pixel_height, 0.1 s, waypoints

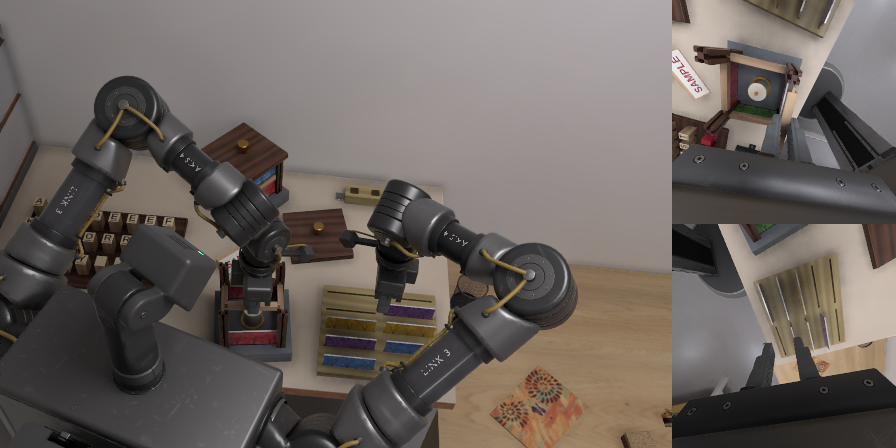R 190 1066 745, 0 100 0, 12 0 99, 28. L -48 1102 743, -6 100 -1, 8 0 -100, 11. Base. Camera 1266, 7 76 65, 100 -10 0

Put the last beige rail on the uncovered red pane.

R382298200499499500500 L252304159501501500489 B500500500
